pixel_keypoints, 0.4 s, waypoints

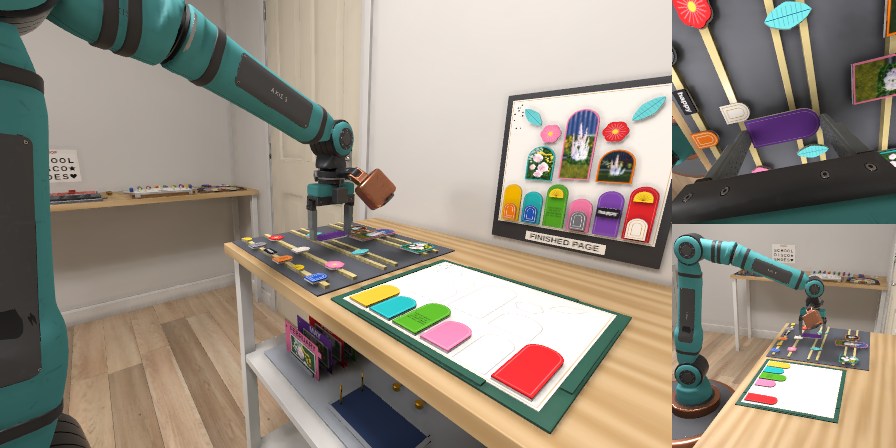R -12 19 781, -1 97 23, 79 -14 59, 95. Base. Camera 249, 1 -97 -23

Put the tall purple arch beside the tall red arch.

R530448293509543294548528306 B500500500
